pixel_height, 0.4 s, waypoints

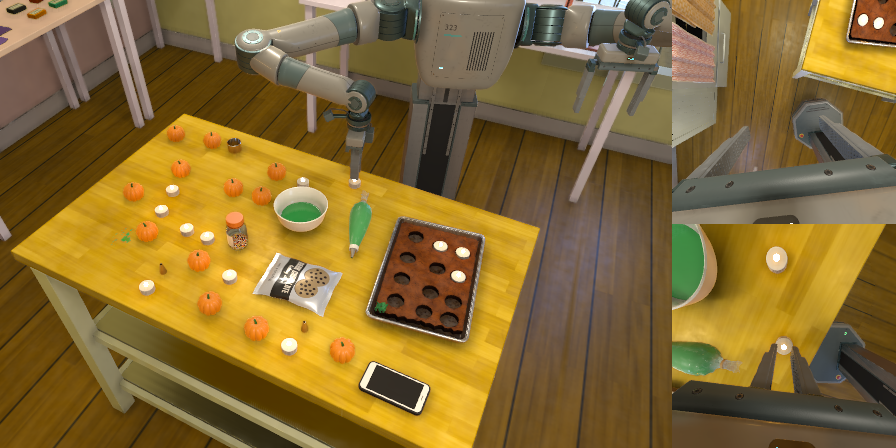R 78 1023 1251, 0 100 0, 19 0 98, 25. L 711 752 1194, 0 100 0, -100 0 7, 128. Base. Camera 1075, 1 71 71, 100 -2 0

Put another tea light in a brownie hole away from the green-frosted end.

R354176030 L603107323500500500500 B500500500
